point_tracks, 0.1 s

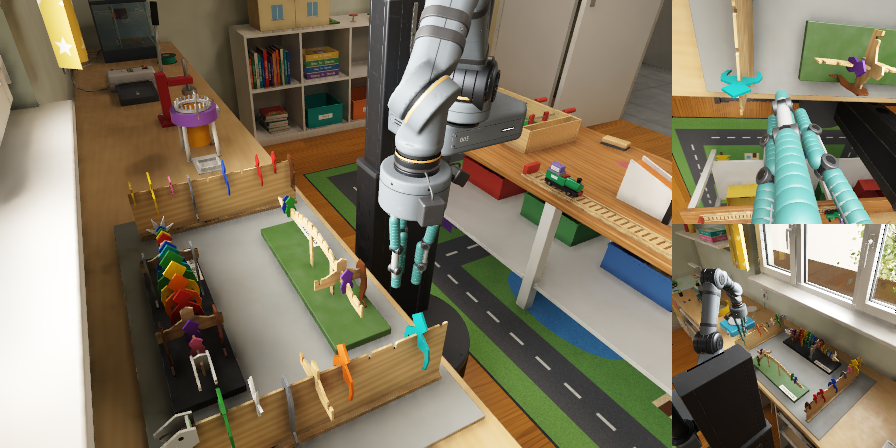R 112 82 753, 0 82 57, -96 -16 23, 24. Base. Camera 710, 0 -83 -56
0: (410.1, 212.2, 0.684)
1: (416.7, 275.4, 0.748)
2: (389.9, 270.4, 0.758)
base: (0.000, 0.000, 0.000)

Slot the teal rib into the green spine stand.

0: (425.4, 230.5, 0.653)
1: (430.6, 297.7, 0.711)
2: (403.9, 288.4, 0.729)
